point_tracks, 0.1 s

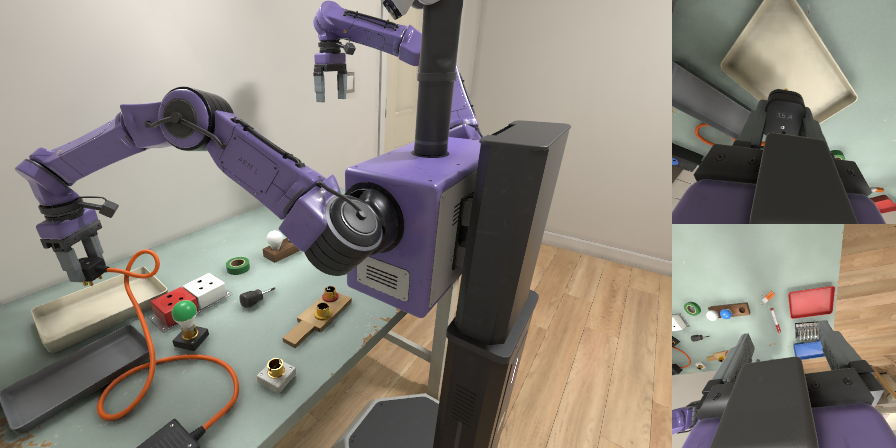R -14 -399 1099, 3 90 43, 63 -35 69, 94. L -524 94 740, 4 91 42, 15 -42 89, 47. Base. Camera 511, -3 -90 -43
0: (329.3, 53.0, 1.048)
1: (318.5, 97.3, 1.060)
2: (341.8, 93.9, 1.139)
10: (65.4, 215.5, 0.689)
11: (98.2, 259.3, 0.770)
12: (73.3, 276.5, 0.710)
base: (0.000, 0.000, 0.000)

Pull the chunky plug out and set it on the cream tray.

0: (329.4, 52.9, 1.048)
1: (318.7, 97.2, 1.059)
2: (342.0, 93.8, 1.138)
10: (71.7, 234.1, 0.717)
11: (100.8, 275.3, 0.795)
12: (81.1, 290.7, 0.743)
